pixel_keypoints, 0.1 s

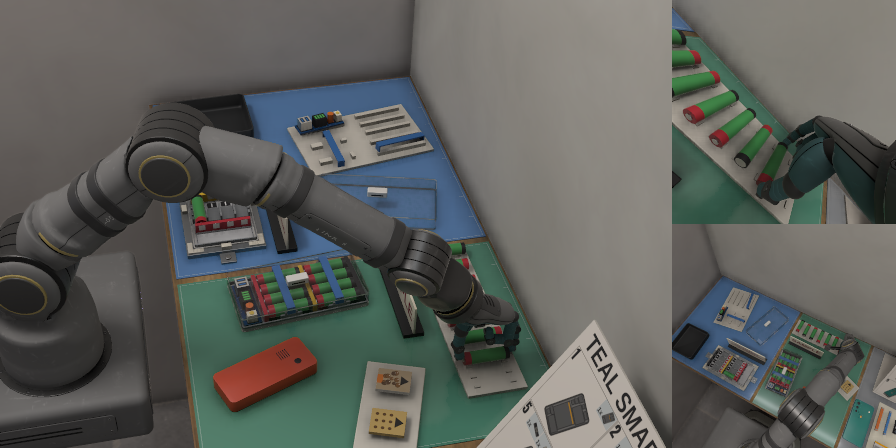R 197 164 1361, -1 75 66, 98 -13 17, 39, tips 13 4 104, 13 76 105, 5 37 57. Base. Camera 1043, 1 -75 -66

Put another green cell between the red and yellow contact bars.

R659562487632667489665658487t500506500i500494500m500500499
